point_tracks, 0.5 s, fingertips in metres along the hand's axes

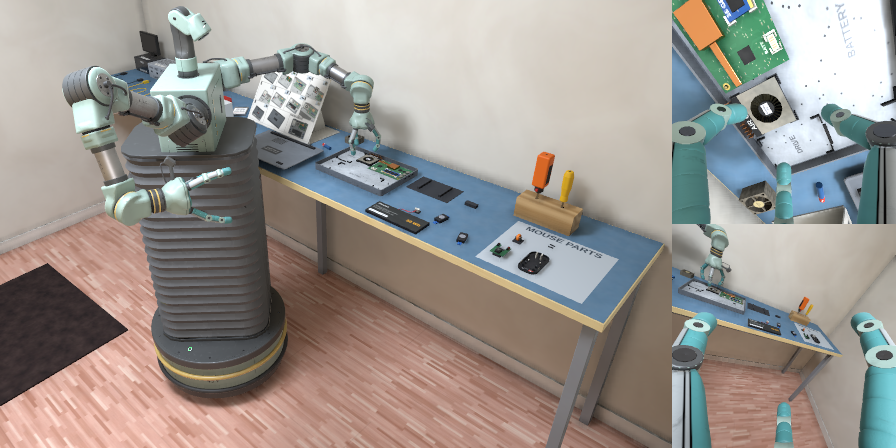R -298 -90 1438, 87 -20 46, 49 50 -71, 142, tips 0 -82 147, 71 41 147, -71 41 147. L 100 -296 2150, 2 84 53, -63 42 -65, 86, tips 0 51 147, 44 -25 147, -44 -26 147. Base. Camera 1788, -1 -85 -53
0: (173.7, 196.7, 1.382)
1: (209.6, 174.7, 1.495)
2: (231.3, 203.0, 1.380)
3 thumb: (0.000, -0.082, 0.147)
4 index: (0.071, 0.041, 0.147)
5 middle: (-0.071, 0.041, 0.147)
10: (360.9, 117.1, 2.085)
11: (352.4, 151.1, 2.115)
12: (369.0, 141.9, 2.184)
13 thumb: (0.000, 0.051, 0.147)
14 index: (0.044, -0.025, 0.147)
15 middle: (-0.044, -0.026, 0.147)
base: (0.000, 0.000, 0.000)

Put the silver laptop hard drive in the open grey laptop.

0: (173.4, 196.3, 1.383)
1: (209.2, 174.4, 1.496)
2: (230.9, 202.6, 1.380)
10: (321.0, 107.0, 2.116)
11: (327.9, 141.3, 2.137)
12: (330.0, 128.7, 2.226)
13 thumb: (0.000, 0.053, 0.146)
14 index: (0.046, -0.026, 0.146)
15 middle: (-0.046, -0.026, 0.146)
